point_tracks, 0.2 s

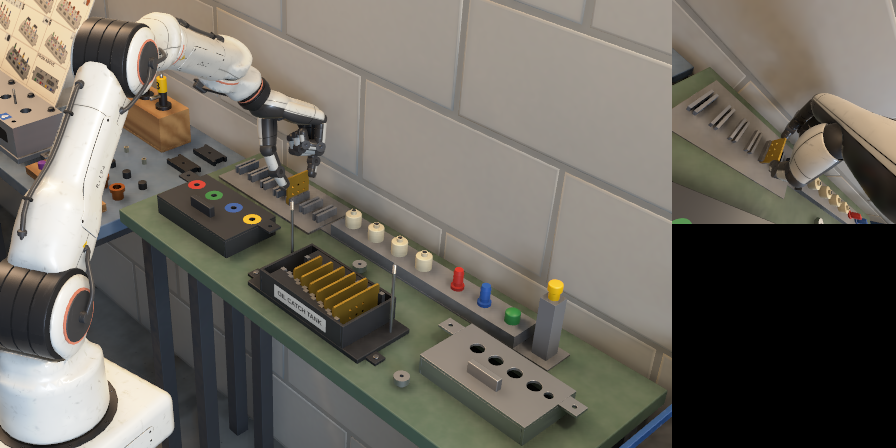R -75 -97 1974, 15 92 37, 74 -35 58, 28, tips 21 32 176, 21 101 178, 9 62 92, -14 58 82, -31 58 75. Base. Camera 1059, 2 -84 -54
0: (285.9, 113.9, 1.930)
1: (286.8, 177.0, 1.960)
2: (305.7, 168.9, 1.988)
3: (0.021, 0.032, 0.176)
4: (0.021, 0.101, 0.178)
5: (0.009, 0.062, 0.092)
6: (-0.014, 0.058, 0.082)
7: (-0.031, 0.058, 0.075)
base: (0.000, 0.000, 0.000)

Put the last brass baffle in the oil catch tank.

0: (286.0, 110.2, 1.926)
1: (289.9, 172.1, 1.961)
2: (302.9, 166.6, 1.980)
3: (0.022, 0.050, 0.173)
4: (0.023, 0.083, 0.174)
5: (0.009, 0.063, 0.090)
6: (-0.014, 0.059, 0.080)
7: (-0.031, 0.059, 0.073)
